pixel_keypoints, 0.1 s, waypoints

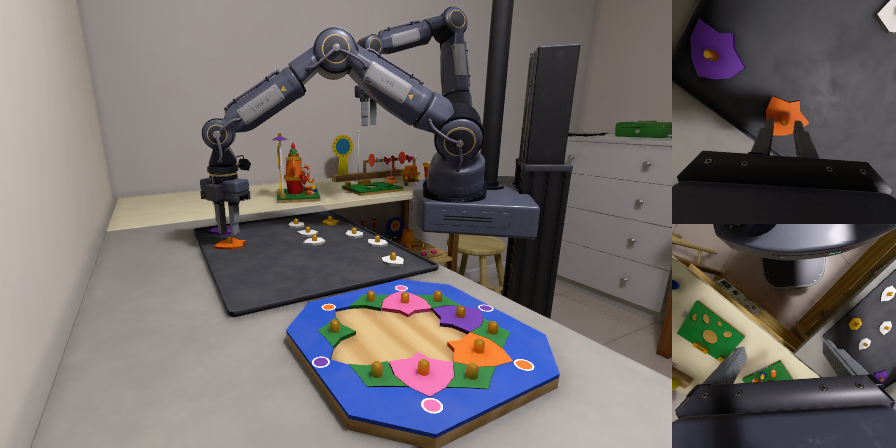R 109 -334 1258, 2 96 27, -30 27 -92, 110. L -258 12 926, 2 96 27, 89 11 -43, 28. Base. Camera 304, -2 -96 -27

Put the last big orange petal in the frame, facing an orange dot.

R532289500536346500527347500 L389443506 B500500500
